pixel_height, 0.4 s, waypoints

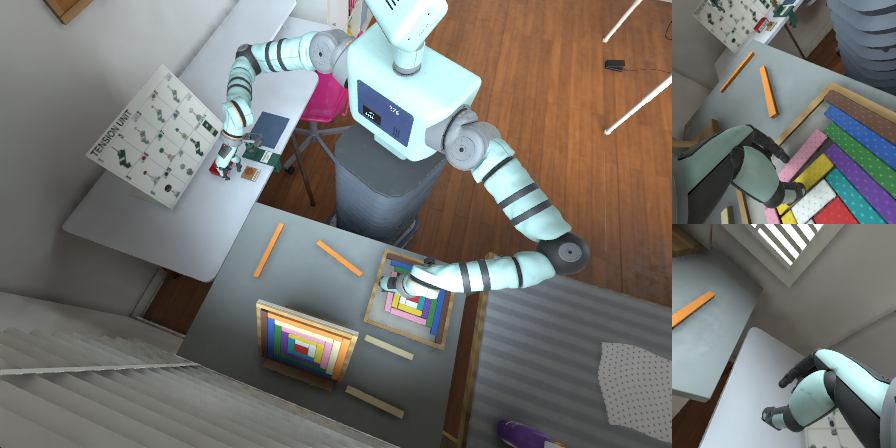R -329 808 536, 0 100 1, -70 1 -71, 18, tips 12 18 105, 12 61 106, 6 36 62. L 171 908 187, 26 96 -11, 92 -28 -27, 18, tips 13 -18 104, 13 -62 106, 6 -36 59. Base. Camera 940, 0 91 41, 100 0 0

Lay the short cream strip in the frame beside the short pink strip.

R232173133t500499500i500500500m500500500 L394289040500500500501t500501500i500500500m499499503 B500500500
